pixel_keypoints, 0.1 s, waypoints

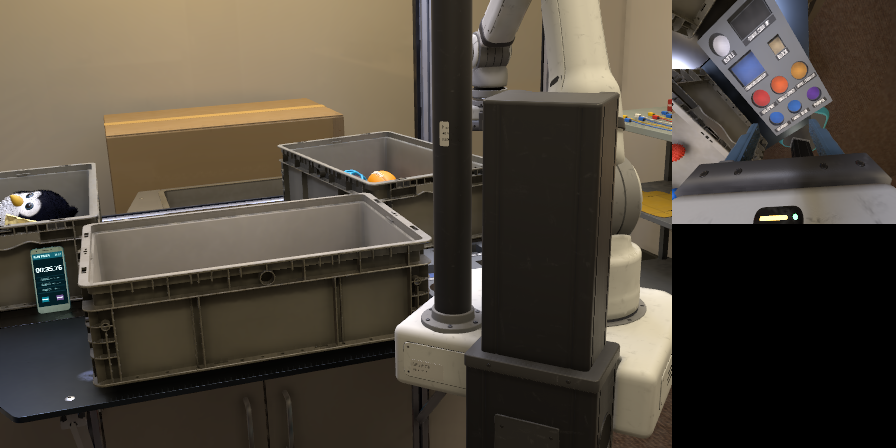R 300 -114 1564, 5 96 28, 97 2 -24, 70. Base. Camera 626, -5 -96 -28

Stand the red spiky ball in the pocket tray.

R651321500 B542505649
